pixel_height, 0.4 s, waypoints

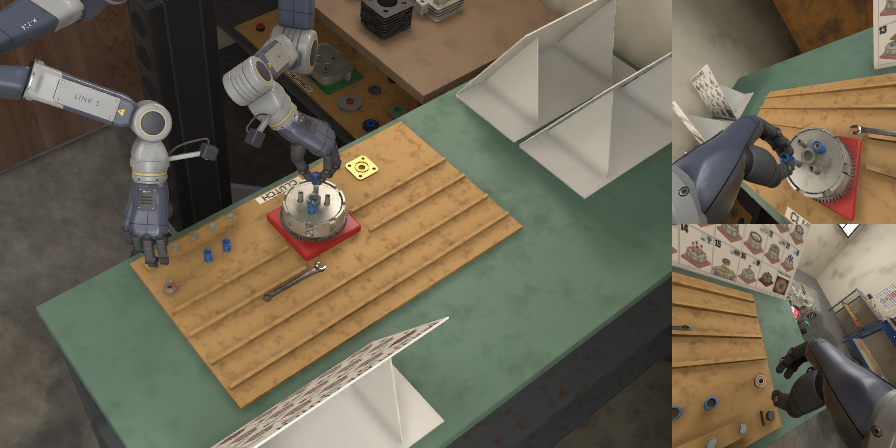R -271 1201 947, 0 100 0, -4 0 -100, 25, tips 15 27 124, 24 67 125, 6 67 125, -10 40 66, -21 39 60. L 0 1175 1115, 4 100 -1, -99 4 13, 7, tips 15 -36 124, 24 -56 125, 7 -60 125, -10 -43 56, -22 -41 51. Base. Camera 1303, 3 76 65, 100 -3 0

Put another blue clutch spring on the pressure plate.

R161249103500499500499t500501500i500500500m500499500r500500499l501500499 L314177121500500500493t500489496i499503499m499509496r500500500l500500500 B500500500
